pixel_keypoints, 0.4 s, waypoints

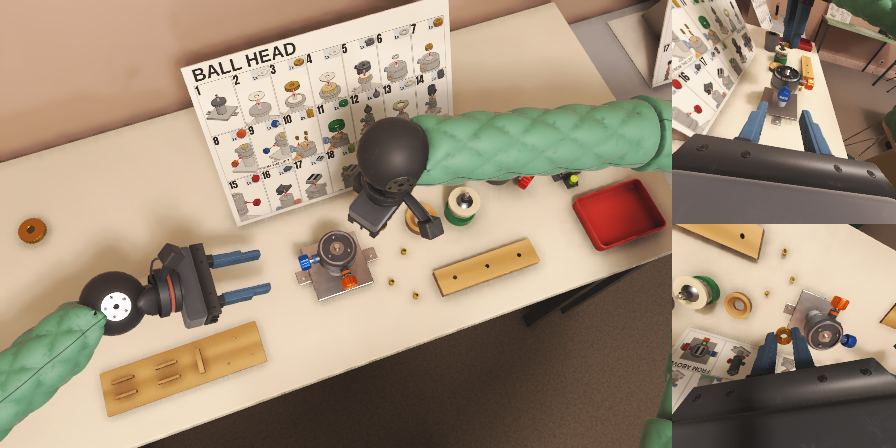R 67 -6 880, -1 37 93, -60 74 -30, 22. L -121 74 879, 89 -17 43, 34 87 -35, 45. Camera 950, 0 -37 -93

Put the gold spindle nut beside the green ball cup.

R582423517579470510564482519
